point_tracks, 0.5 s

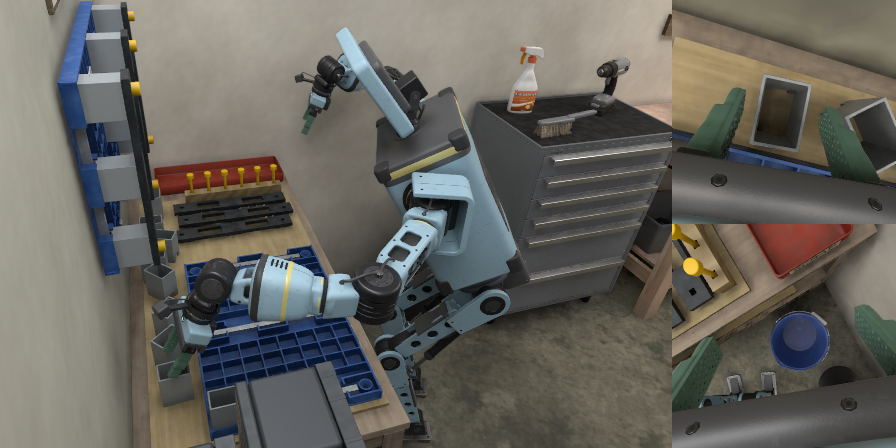R -105 -350 1840, -42 75 51, 0 -56 83, 110. L -335 276 1080, -50 80 31, -38 -53 76, 62. Base. Camera 974, 5 -83 -56
0: (319.0, 92.2, 1.779)
1: (304.1, 130.2, 1.786)
2: (305.7, 115.2, 1.894)
10: (196.1, 314.1, 1.043)
11: (168.4, 344.0, 1.111)
12: (174.2, 373.1, 1.049)
base: (0.000, 0.000, 0.000)

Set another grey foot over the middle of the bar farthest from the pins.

0: (319.0, 92.3, 1.779)
1: (304.1, 130.3, 1.786)
2: (305.7, 115.2, 1.894)
10: (194.2, 318.7, 1.049)
11: (167.0, 348.2, 1.117)
12: (172.6, 377.3, 1.055)
